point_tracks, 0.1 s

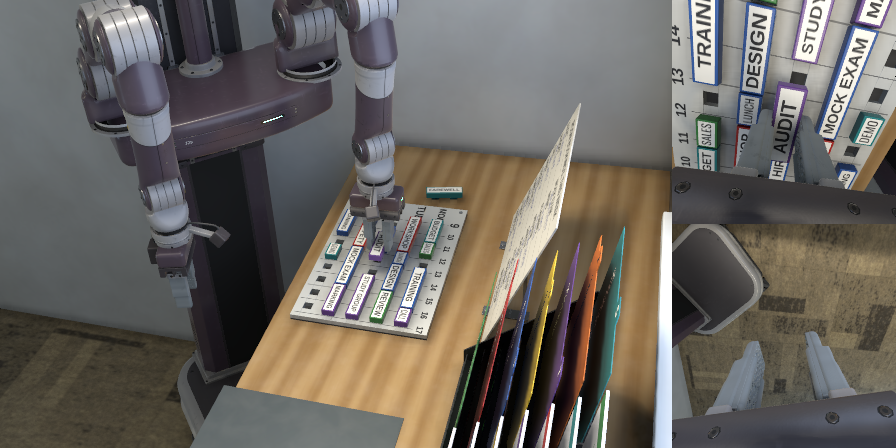R -272 123 1615, 8 80 59, -2 59 -81, 42. L 85 35 1735, 8 80 59, -95 -11 28, 24. Base. Camera 1106, -8 -80 -59
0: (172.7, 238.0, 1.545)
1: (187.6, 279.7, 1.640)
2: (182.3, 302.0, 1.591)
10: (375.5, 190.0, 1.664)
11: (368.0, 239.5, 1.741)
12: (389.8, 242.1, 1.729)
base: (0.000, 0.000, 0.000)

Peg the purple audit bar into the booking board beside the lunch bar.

0: (172.7, 238.0, 1.545)
1: (187.7, 279.6, 1.640)
2: (182.4, 301.9, 1.591)
10: (370.2, 199.1, 1.664)
11: (365.4, 248.6, 1.740)
12: (382.2, 250.7, 1.730)
base: (0.000, 0.000, -0.001)
